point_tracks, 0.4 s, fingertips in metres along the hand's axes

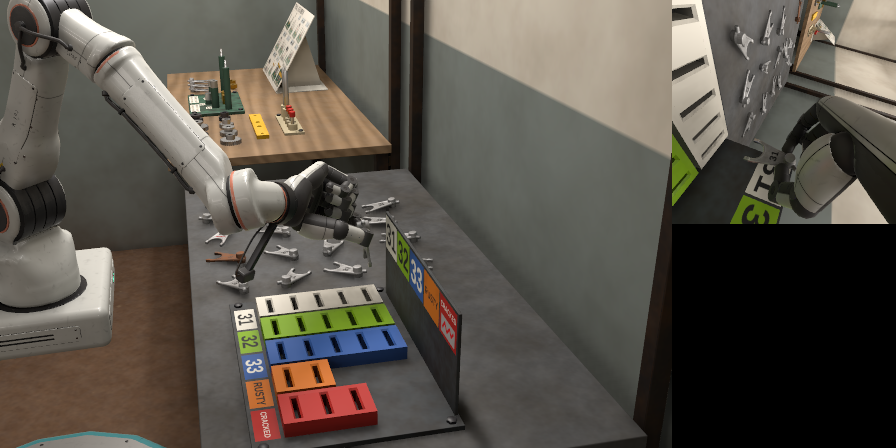R 58 11 1340, 91 28 30, -19 -37 91, 7, tips 25 46 154, 25 85 156, 9 64 89, -14 61 80, -31 59 72. Base. Camera 665, -2 -92 -38
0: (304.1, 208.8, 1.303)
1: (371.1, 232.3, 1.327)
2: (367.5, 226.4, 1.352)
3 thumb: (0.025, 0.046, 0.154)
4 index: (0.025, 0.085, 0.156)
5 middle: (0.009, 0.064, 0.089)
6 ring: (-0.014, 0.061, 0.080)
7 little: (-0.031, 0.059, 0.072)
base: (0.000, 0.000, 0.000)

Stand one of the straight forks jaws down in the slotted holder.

0: (311.0, 222.5, 1.301)
1: (374.6, 250.5, 1.332)
2: (371.8, 245.7, 1.350)
3 thumb: (0.026, 0.057, 0.150)
4 index: (0.027, 0.075, 0.152)
7 little: (-0.030, 0.059, 0.073)
